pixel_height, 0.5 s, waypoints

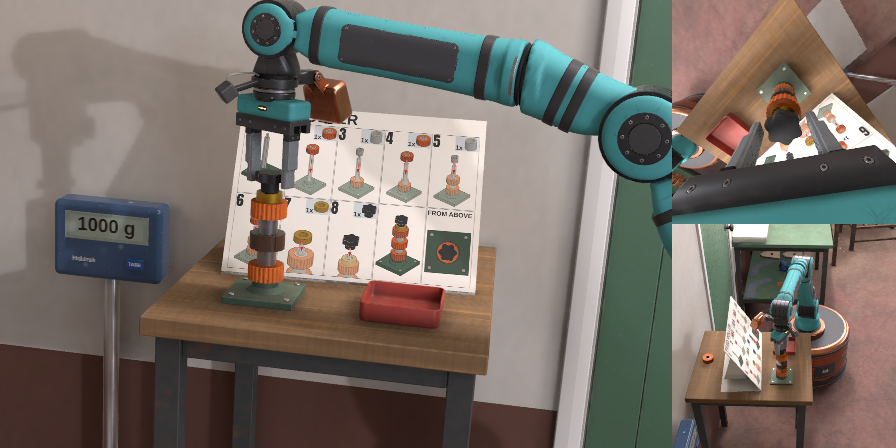R -79 336 1612, 0 100 0, -77 0 64, 60. Base. Camera 528, 2 24 97, 100 -6 0

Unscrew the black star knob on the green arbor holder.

R270176191500500500465 B500500500
